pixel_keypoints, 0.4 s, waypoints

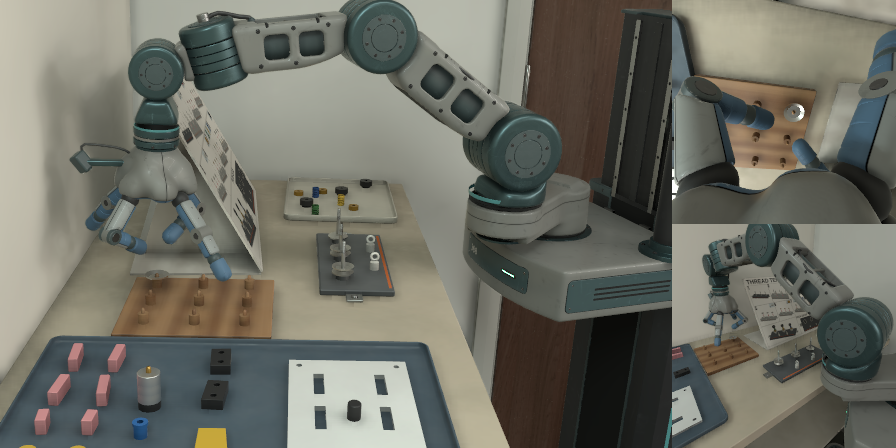R -251 45 1216, -9 93 34, 57 -24 79, 36, tips 0 -28 127, 124 0 138, 0 28 127, -124 0 138. Base. Camera 504, 4 -95 -32

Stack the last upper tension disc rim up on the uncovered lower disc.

R322438516304568515337550516t500500500i500500500m500500500r500500500 B500500500
